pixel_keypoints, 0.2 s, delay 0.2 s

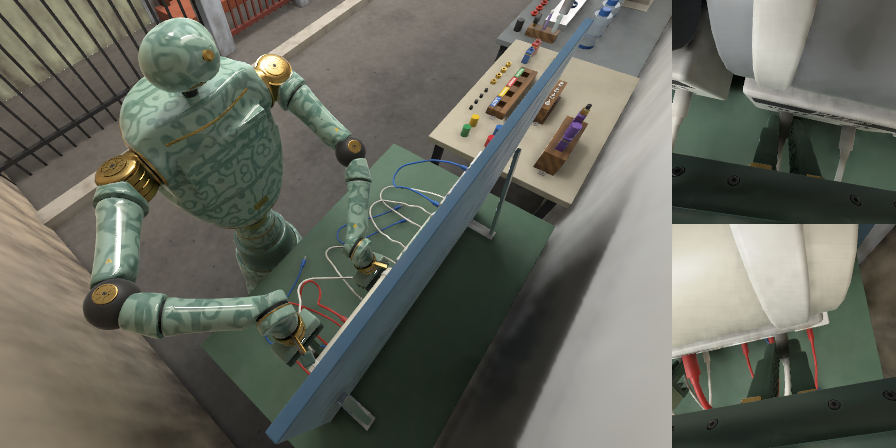R -50 314 760, 36 67 65, -64 69 -35, 13. L 149 212 1032, 43 69 59, -63 69 -35, 12. Base. Camera 1859, -6 -51 -86

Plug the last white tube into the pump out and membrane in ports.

R456660510483691496478701502 L533564500544601501548594497 B500500500
